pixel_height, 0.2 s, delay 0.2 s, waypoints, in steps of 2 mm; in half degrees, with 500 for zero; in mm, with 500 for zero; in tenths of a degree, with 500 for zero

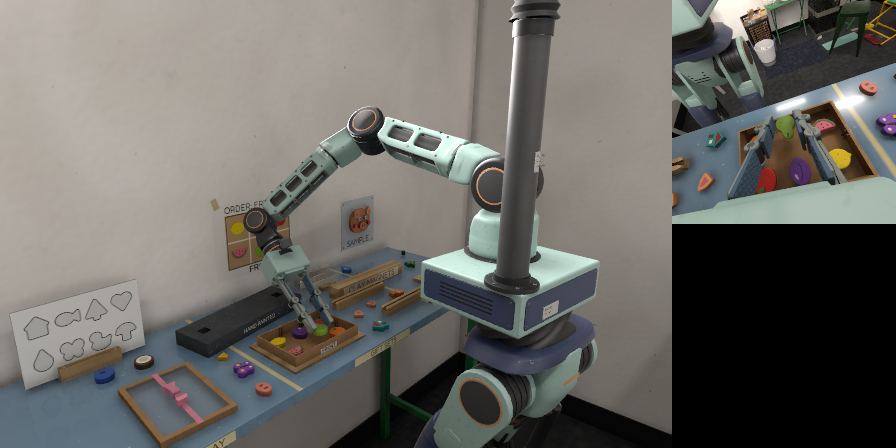R -49 467 949, 50 64 -58, -75 0 -66, 33. Base. Camera 1333, 0 25 97, 100 1 0

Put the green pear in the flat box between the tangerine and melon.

R316323427500500500498 B500500500
